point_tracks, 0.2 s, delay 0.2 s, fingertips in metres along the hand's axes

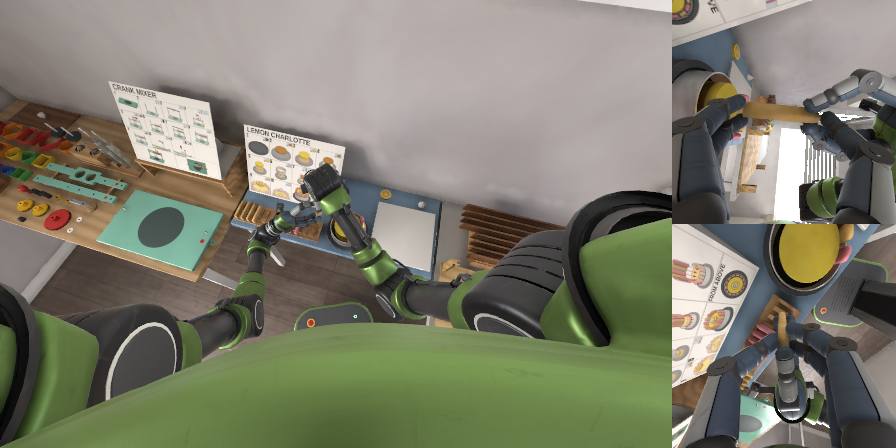R -62 -70 810, 0 42 91, 39 84 -39, 6, tips 0 -12 145, 12 10 147, -12 11 146. L -74 -50 841, 92 -36 19, 2 -42 -91, 81, tips 0 50 145, 12 -49 147, -12 -48 147. Base. Camera 933, 0 -42 -91
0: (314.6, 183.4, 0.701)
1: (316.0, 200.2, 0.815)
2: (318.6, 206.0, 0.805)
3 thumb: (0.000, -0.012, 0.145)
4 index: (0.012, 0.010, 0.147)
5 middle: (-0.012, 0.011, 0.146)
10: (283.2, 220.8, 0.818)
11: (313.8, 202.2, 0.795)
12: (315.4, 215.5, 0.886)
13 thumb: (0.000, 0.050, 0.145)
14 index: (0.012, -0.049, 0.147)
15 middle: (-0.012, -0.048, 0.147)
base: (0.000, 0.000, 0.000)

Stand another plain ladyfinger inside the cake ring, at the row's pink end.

0: (324.3, 188.7, 0.702)
1: (325.3, 205.3, 0.815)
2: (326.4, 210.1, 0.807)
3 thumb: (0.000, -0.001, 0.139)
4 index: (0.012, 0.000, 0.143)
5 middle: (-0.012, 0.000, 0.142)
10: (266.4, 221.1, 0.807)
11: (299.0, 199.2, 0.819)
12: (293.8, 220.9, 0.921)
13 thumb: (0.000, 0.067, 0.145)
14 index: (0.012, -0.066, 0.146)
15 middle: (-0.012, -0.066, 0.146)
